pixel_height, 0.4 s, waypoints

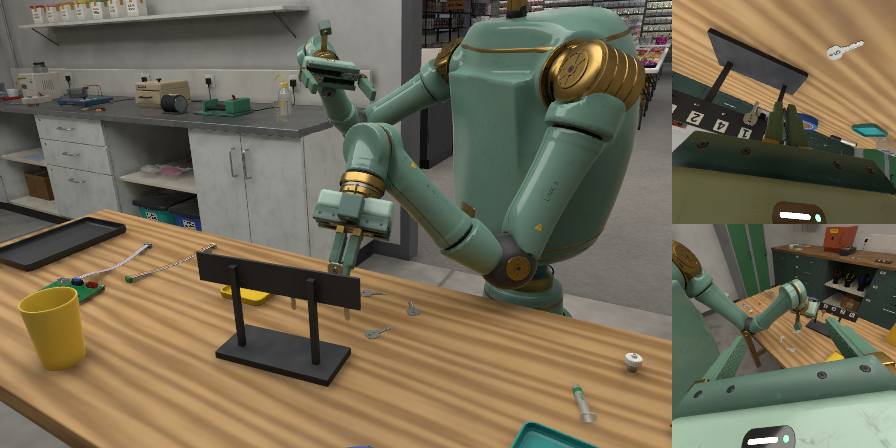R 9 109 1023, 26 27 -93, -93 -18 -32, 110. L -10 330 661, -29 76 -58, 95 13 -30, 6. Camera 436, -1 35 94, 100 4 0

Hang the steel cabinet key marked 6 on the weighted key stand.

R342089327 L335282101494516488494
